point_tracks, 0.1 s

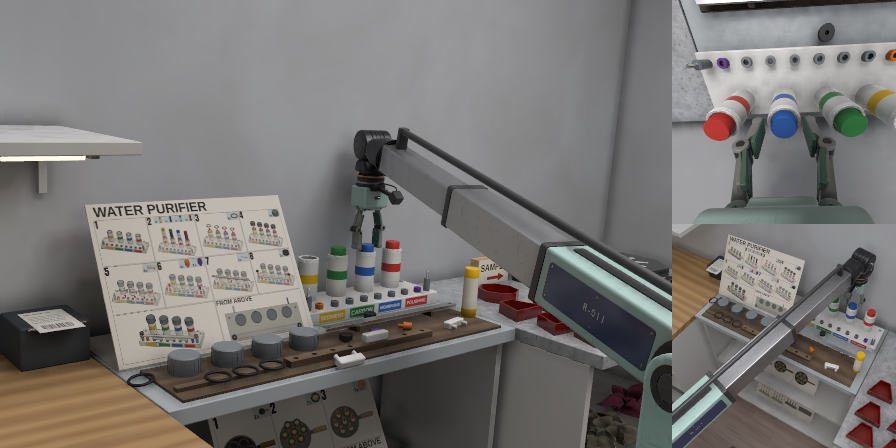R 72 44 1820, -5 98 17, -77 7 -63, 50. Base. Camera 495, 6 -98 -17
0: (368.9, 190.9, 1.799)
1: (376.9, 240.5, 1.842)
2: (354.6, 243.1, 1.798)
base: (0.000, 0.000, 0.000)

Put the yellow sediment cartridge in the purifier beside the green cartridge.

0: (376.6, 183.4, 1.791)
1: (384.4, 233.4, 1.834)
2: (362.2, 235.8, 1.790)
